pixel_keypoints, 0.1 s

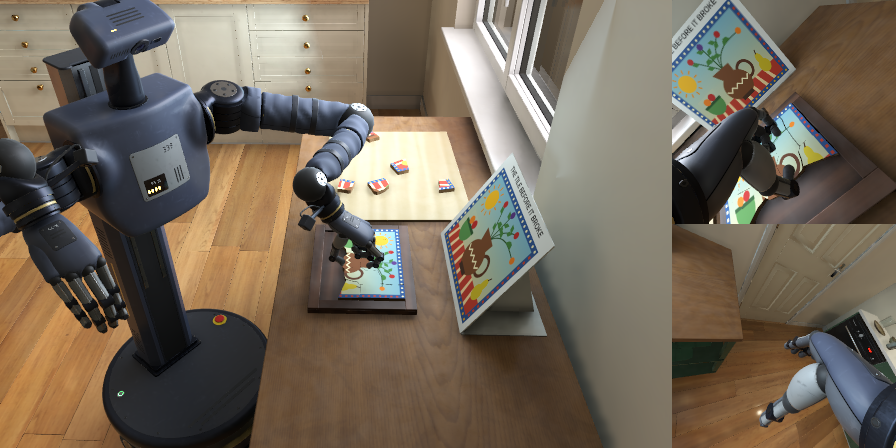R -357 108 814, 1 79 61, 77 39 -51, 96, tips 15 -12 123, 21 106 124, 4 106 125, -13 107 122, -28 104 102. L 44 97 1231, 0 81 58, -98 -13 18, 30, tips 16 -16 108, 16 -78 108, 6 -43 74, -10 -41 65, -21 -39 59. Base. Camera 891, -1 -79 -61

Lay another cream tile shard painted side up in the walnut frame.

R237513500 L527473528514536524538537531t500501500i500499500m500500500r500500500l500500500
